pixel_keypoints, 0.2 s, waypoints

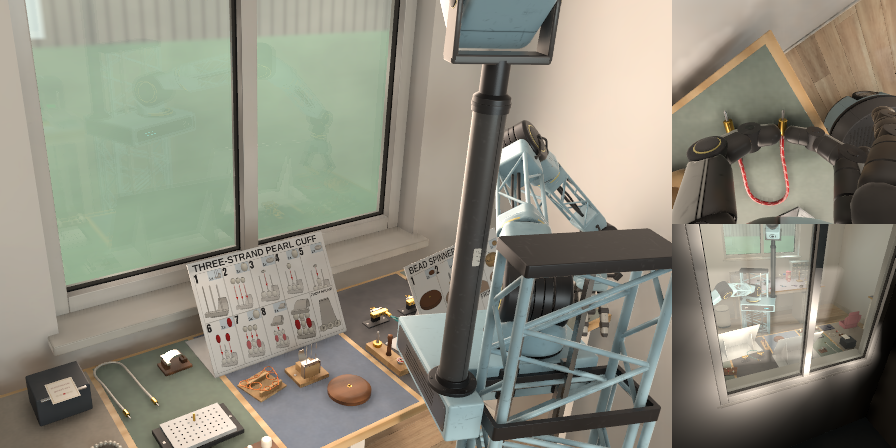R 766 282 2033, -5 92 40, 0 40 -92, 4, tips 0 -16 157, 30 116 164, 0 11 159, -30 115 164. Camera 1054, 4 -91 -40

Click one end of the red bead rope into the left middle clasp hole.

R751568494743617492745620496t500504499i500498501m500494497r500499501
